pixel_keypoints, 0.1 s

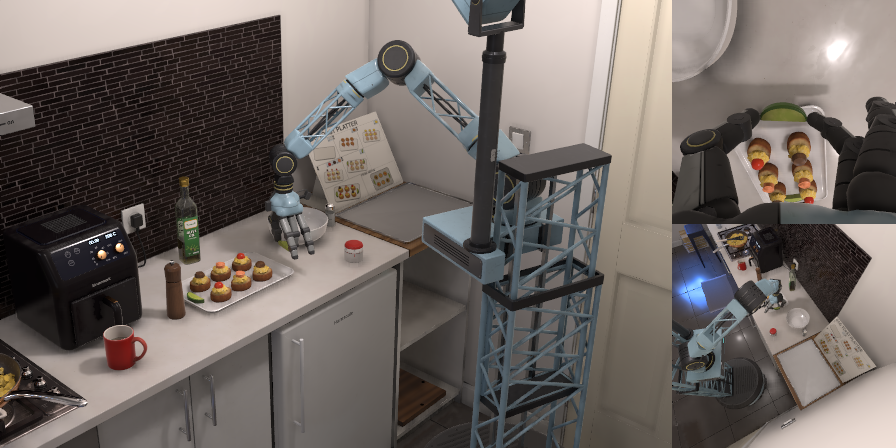R -164 54 2897, 0 91 42, 55 35 -76, 65, tips 0 -45 176, 30 111 168, 0 43 178, -30 111 167. Camera 1354, 0 -91 -42

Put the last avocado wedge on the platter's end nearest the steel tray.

R440481502435526500447537505t500503500i500500500m500495500r500500500
